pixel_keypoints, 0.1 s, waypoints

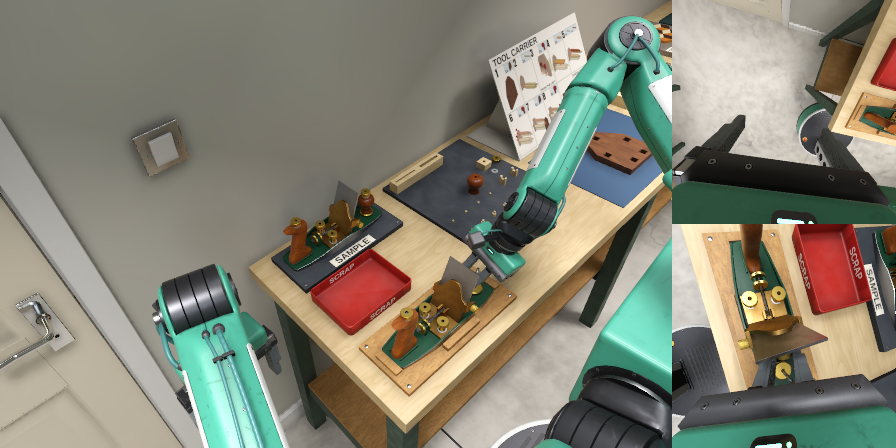R 272 115 1024, -38 65 66, -56 -73 40, 23. L -134 238 690, 9 72 69, 71 -53 46, 110. Base. Camera 894, -9 -72 -69

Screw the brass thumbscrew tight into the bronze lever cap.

R638502538633585503624579500 L383679500440705500366799500 B500500500
